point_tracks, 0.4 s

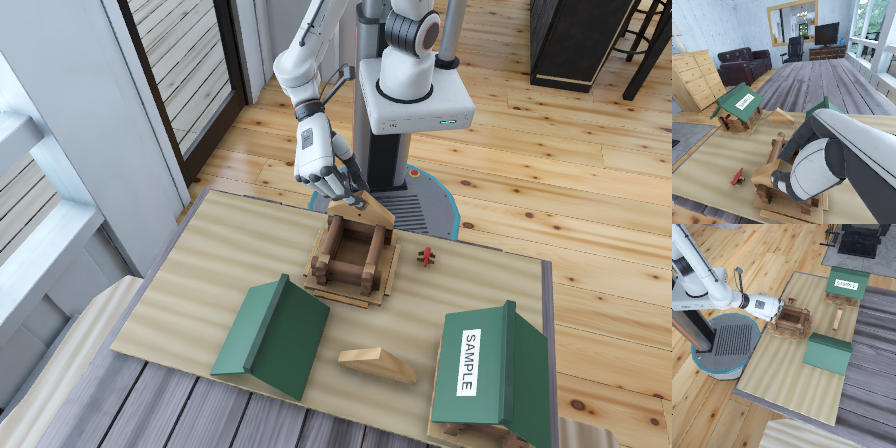R 52 -64 957, 62 63 46, -31 74 -59, 6, tips 22 47 176, 23 85 178, 9 64 89, -14 61 79, -31 60 72. Base. Camera 872, 0 -64 -77
0: (323.7, 154.8, 0.901)
1: (360.4, 189.4, 0.964)
2: (357.1, 197.7, 0.949)
3: (0.022, 0.047, 0.176)
4: (0.023, 0.085, 0.178)
5: (0.009, 0.064, 0.089)
6: (-0.014, 0.061, 0.079)
7: (-0.031, 0.060, 0.072)
base: (0.000, 0.000, 0.000)

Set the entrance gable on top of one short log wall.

0: (323.6, 156.9, 0.906)
1: (359.8, 192.2, 0.967)
2: (357.2, 198.6, 0.955)
3: (0.025, 0.065, 0.171)
4: (0.026, 0.066, 0.172)
6: (-0.015, 0.061, 0.079)
